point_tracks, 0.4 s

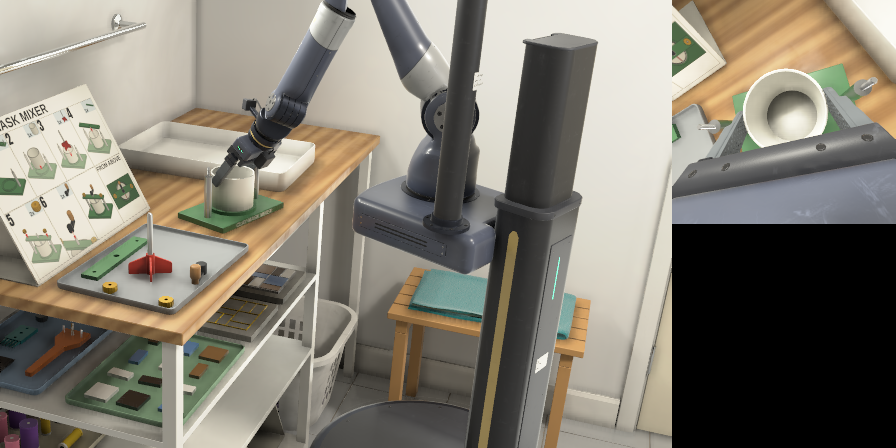R -225 -108 2018, -55 57 61, 56 -28 78, 95. Base. Camera 769, 7 -92 -38
0: (259.8, 138.9, 1.945)
1: (214.6, 179.8, 1.973)
2: (248.9, 167.3, 2.063)
base: (0.000, 0.000, 0.000)

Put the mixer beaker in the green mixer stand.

0: (259.3, 141.6, 1.947)
1: (215.8, 181.9, 1.979)
2: (247.1, 170.4, 2.060)
